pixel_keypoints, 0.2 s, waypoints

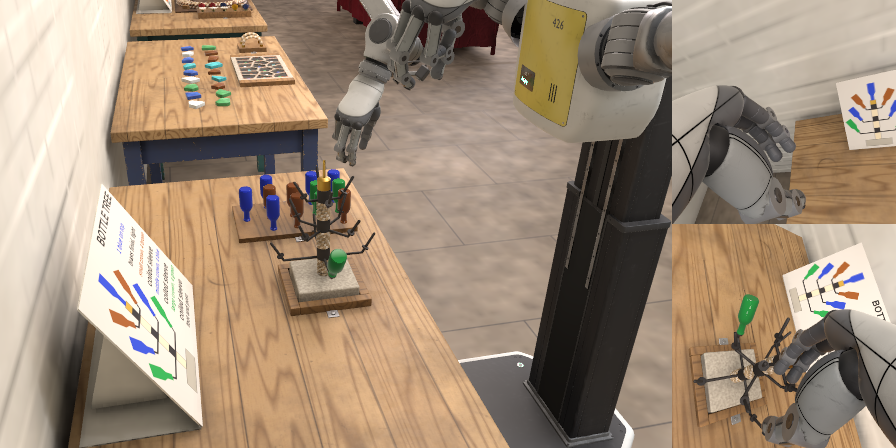R 42 -149 1339, -9 73 68, -54 54 -65, 44, tips 14 21 134, 26 81 135, 7 81 136, -11 43 71. L 109 -196 841, -12 80 59, 79 -29 54, 39, tips 14 -23 134, 26 -78 136, 7 -78 136, -11 -43 71. Base. Camera 1577, 1 -88 -48

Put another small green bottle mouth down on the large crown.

R517313543521376539504398537t500500500i500500500m500500500r500500500 L603136500599266500567277500t500500500r500499500 B500500500
